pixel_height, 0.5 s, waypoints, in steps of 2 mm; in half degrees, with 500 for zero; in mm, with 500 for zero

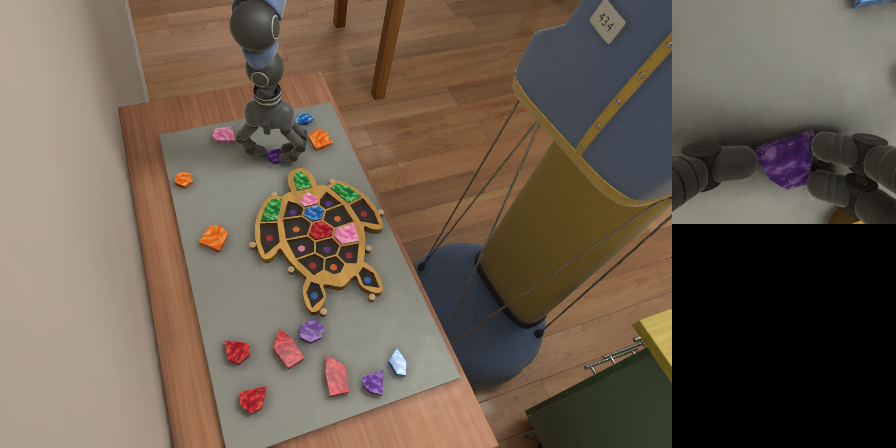R -84 932 790, 3 100 0, 100 -3 -6, 36, tips 0 -30 159, 15 28 160, -15 28 161. Camera 1813, 6 84 53, 100 -8 0

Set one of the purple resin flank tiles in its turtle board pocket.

R272150447500500500484t500502498i500498499m500497498
